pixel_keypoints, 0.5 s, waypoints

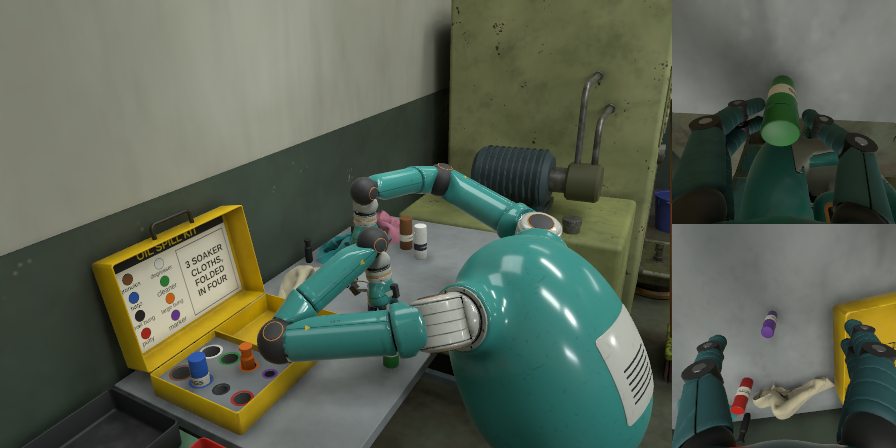R 85 134 1430, 6 93 37, -67 31 -68, 126, tips 0 -75 146, 12 74 147, -12 74 147. L 129 263 1253, 20 94 27, 53 -34 78, 40, tips 0 29 145, 12 -28 147, -12 -29 147. Base. Camera 1643, -6 -93 -37

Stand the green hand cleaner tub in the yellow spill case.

L544595500557657493549669507t500488497i500509498m500510498
